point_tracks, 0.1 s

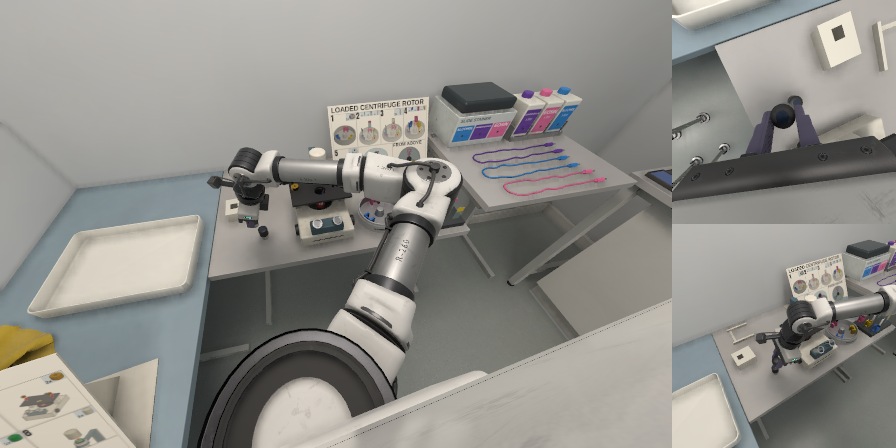R -247 -16 685, -27 46 84, -6 -88 47, 29. Base. Head -17 50. Camera 1450, 0 -64 -77
0: (249.3, 194.4, 0.584)
1: (249.7, 225.1, 0.674)
2: (251.6, 210.3, 0.697)
base: (0.000, 0.000, 0.000)
head: (-0.302, 0.880)

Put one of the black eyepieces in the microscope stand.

0: (256.7, 190.6, 0.549)
1: (258.6, 218.7, 0.647)
2: (257.2, 212.5, 0.654)
head: (-0.300, 0.880)
